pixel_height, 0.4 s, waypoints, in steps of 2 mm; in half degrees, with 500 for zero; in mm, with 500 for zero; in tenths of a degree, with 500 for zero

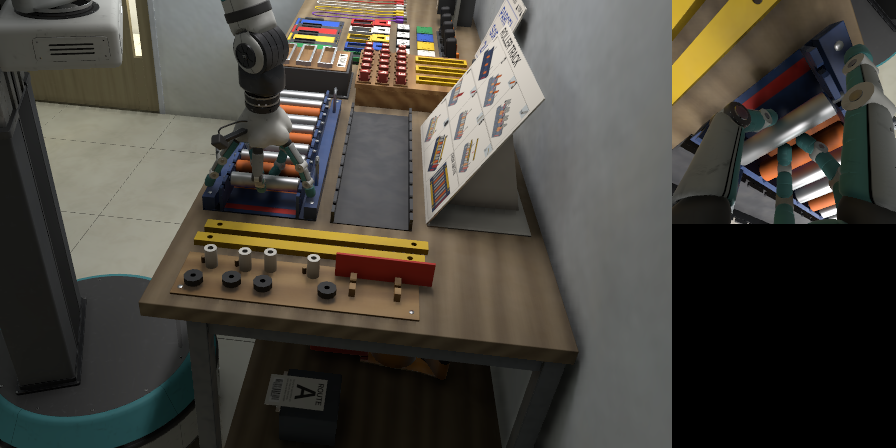R -100 577 987, 0 100 8, 10 -8 99, 32, tips 0 -26 147, 95 -31 143, 13 19 146, -13 19 145, -91 -30 144. Base. Camera 1425, 3 56 83, 100 -6 0

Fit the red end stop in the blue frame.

R267157448500500500503t500500500i517494486m502501501r498502501l480493487 B500500500
